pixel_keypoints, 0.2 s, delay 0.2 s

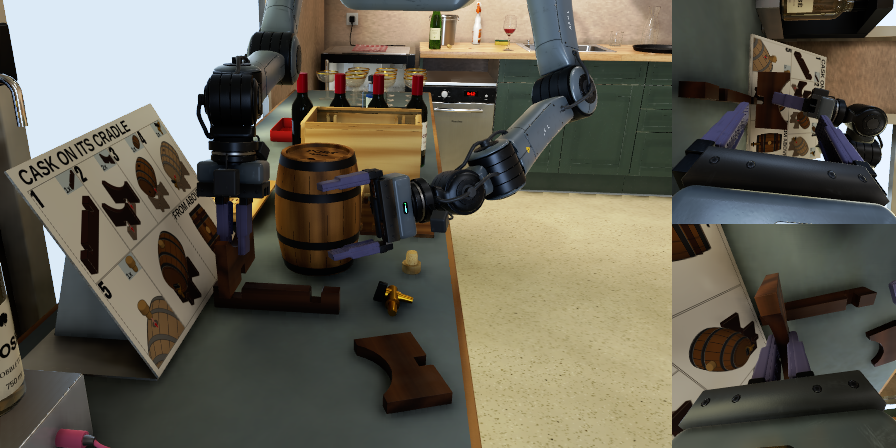R -148 31 921, -1 98 18, 99 4 -12, 16. L -5 -5 934, -94 21 -27, -15 -96 -23, 94. Base. Camera 464, 0 -93 -36

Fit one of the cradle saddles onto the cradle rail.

R397409502391530502405531504 L569469499490437499501548499 B500500500
